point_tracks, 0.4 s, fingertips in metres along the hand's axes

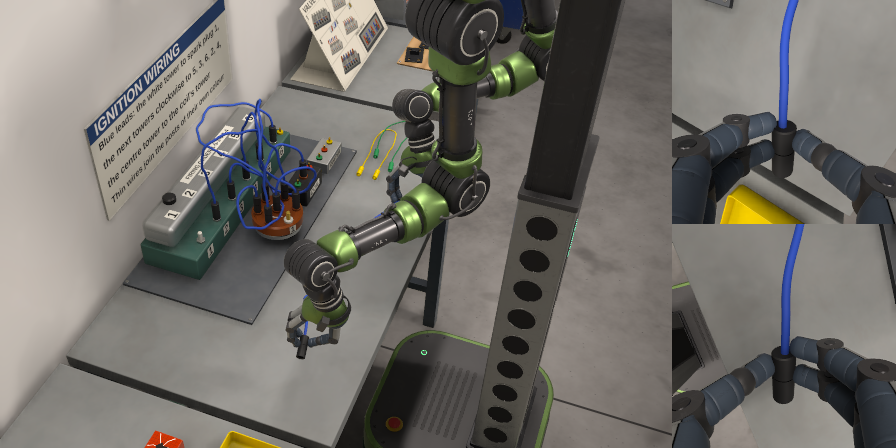R 156 -59 1988, -31 74 60, -80 -55 26, 10, tips 0 -15 143, 12 13 146, -12 13 145. L -60 228 1668, -36 58 73, 92 36 17, 10, tips 0 14 144, 12 -14 146, -12 -13 146. Base. Camera 1420, 0 -73 -68
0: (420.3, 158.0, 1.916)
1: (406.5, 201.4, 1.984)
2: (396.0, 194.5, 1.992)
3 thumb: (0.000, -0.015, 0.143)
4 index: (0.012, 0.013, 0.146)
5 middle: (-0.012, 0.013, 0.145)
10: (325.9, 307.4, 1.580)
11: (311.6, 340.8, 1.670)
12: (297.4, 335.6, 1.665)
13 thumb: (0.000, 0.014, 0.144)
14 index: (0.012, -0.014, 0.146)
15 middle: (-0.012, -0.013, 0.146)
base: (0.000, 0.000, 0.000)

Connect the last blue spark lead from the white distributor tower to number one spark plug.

0: (417.4, 153.7, 1.918)
1: (389.1, 195.0, 1.964)
2: (383.4, 189.1, 1.971)
3 thumb: (0.000, 0.002, 0.136)
4 index: (0.012, -0.003, 0.138)
5 middle: (-0.012, -0.002, 0.138)
10: (318.2, 298.1, 1.604)
11: (293.0, 316.0, 1.703)
12: (284.3, 313.7, 1.694)
13 thumb: (0.000, -0.013, 0.129)
14 index: (0.012, 0.009, 0.135)
15 middle: (-0.012, 0.012, 0.134)
